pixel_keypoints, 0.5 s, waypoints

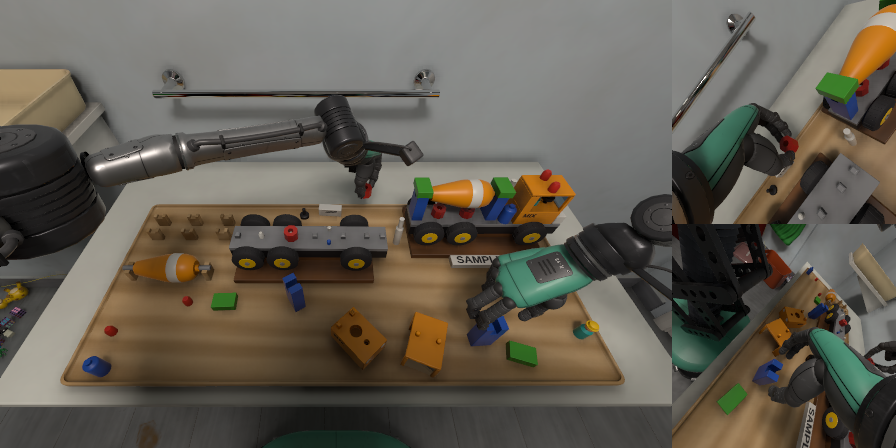R 256 142 459, 1 64 76, -100 7 -4, 54, tips 15 12 124, 24 81 125, 6 81 126, -10 40 66, -21 39 59. L 58 -74 614, 0 64 77, -40 70 -59, 20, tips 15 -31 123, 24 -66 125, 6 -65 124, -10 -42 56, -22 -42 51. Base. Head 0 43. Camera 1291, 0 -64 -77

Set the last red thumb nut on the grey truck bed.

R705577500690634500640639501t500500500i500500500m500500500r500500500l500500500 L490379452494463464490450453t501491498i499507498m500505498r500500501l500500500 B500501500 E500500
